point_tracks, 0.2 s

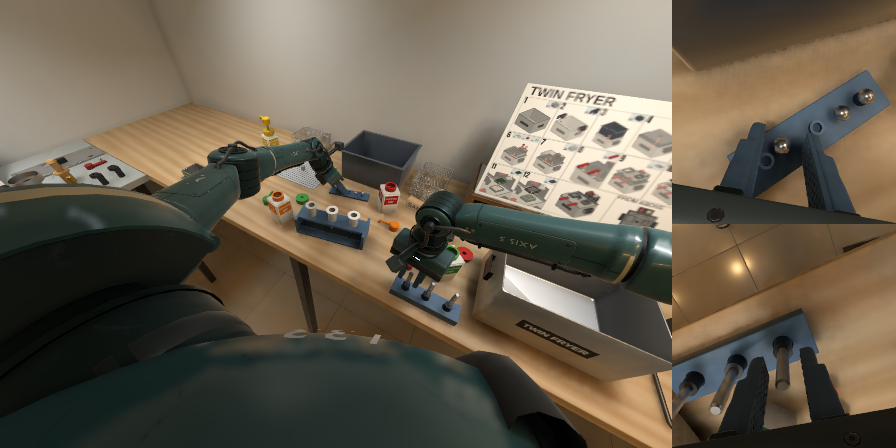R 173 126 526, 0 68 73, -75 -48 45, 28. L 19 -137 836, 46 41 78, 45 65 -61, 32. Base. Camera 539, 0 -69 -73
0: (423.2, 245.3, 0.439)
1: (417.8, 282.6, 0.516)
2: (399.6, 270.6, 0.537)
10: (324.0, 166.6, 0.742)
11: (343.5, 190.1, 0.820)
12: (337.0, 182.5, 0.851)
base: (0.000, 0.000, 0.000)

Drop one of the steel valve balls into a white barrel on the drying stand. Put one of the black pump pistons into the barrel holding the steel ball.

0: (423.4, 245.4, 0.438)
1: (413.9, 280.0, 0.520)
2: (403.4, 273.1, 0.532)
10: (324.0, 166.5, 0.742)
11: (342.2, 188.4, 0.826)
12: (338.3, 183.9, 0.845)
